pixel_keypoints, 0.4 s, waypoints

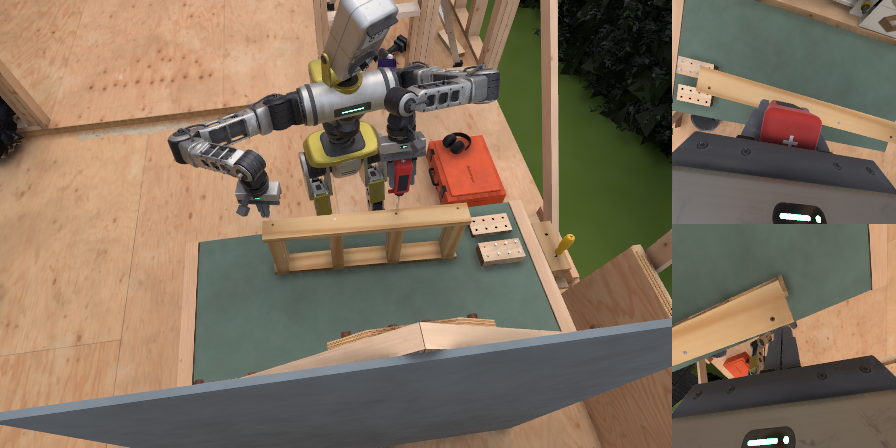R -200 -32 1221, 4 52 85, -100 -4 7, 0. L 169 -112 1113, 9 81 58, -99 14 -4, 42. Base. Camera 1317, -4 -52 -85

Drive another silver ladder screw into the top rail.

R421445500434483499424482500 L564381514556445516571442515 B500500500
